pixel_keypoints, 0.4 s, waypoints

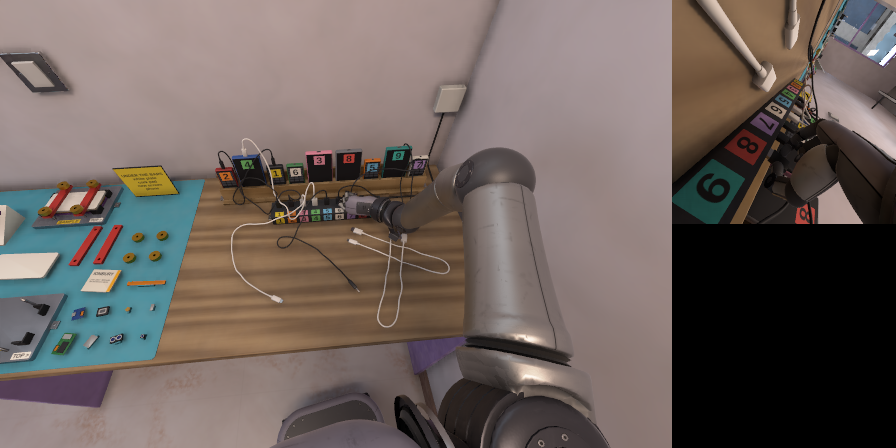R 40 -78 787, -19 -50 85, -98 11 -16, 5, tips 15 26 90, 15 50 93, 5 38 53, -8 37 47. Base. Head -15 53. Camera 1484, 0 -60 -80

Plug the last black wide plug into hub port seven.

R524487500515457499510458501t502510496i502490494m500500500r500499500 B500500500
